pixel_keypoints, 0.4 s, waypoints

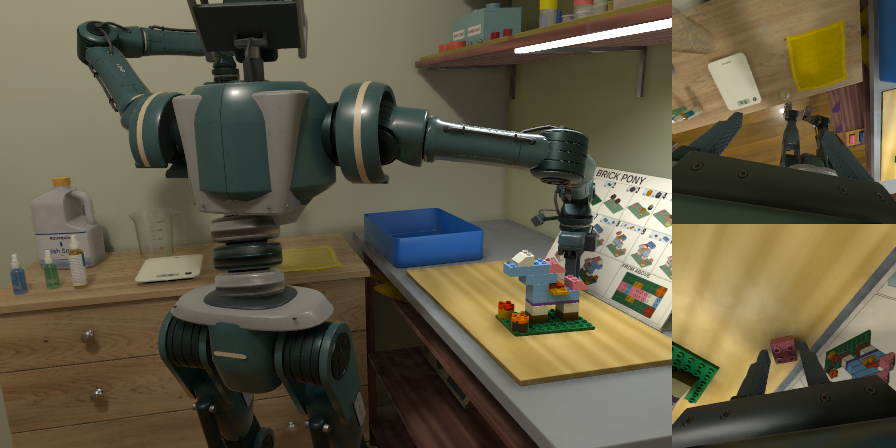R 535 130 1220, 4 98 21, 54 -20 82, 40. L -280 -253 1424, 4 97 23, 95 3 -32, 110. Base. Camera 465, -4 -97 -23

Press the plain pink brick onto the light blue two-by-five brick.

R736516503 L390287500 B500500500
